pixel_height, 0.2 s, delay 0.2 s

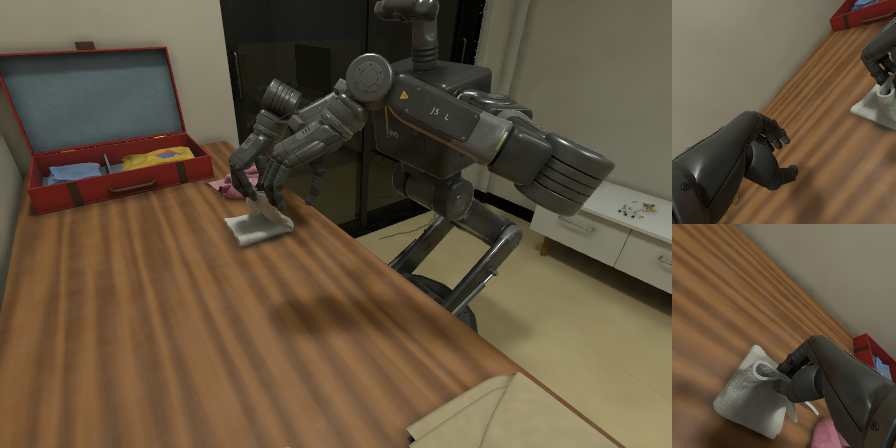R -192 373 777, 4 100 3, -84 5 -54, 1, tips 16 36 126, 23 52 126, 4 52 126, -12 47 122, -28 49 110. L -71 278 562, -10 99 -2, 97 10 21, 34, tips 15 -22 124, 21 -71 126, 4 -71 125, -13 -72 122, -28 -74 109. Base. Camera 471, 0 51 86, 100 0 0

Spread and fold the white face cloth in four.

R247201081516501474499t501520493i498488496m500495498r500501500l500501500 L293197193500500500499t500500500i500499500m500500500r500500500l500500500 B500500500
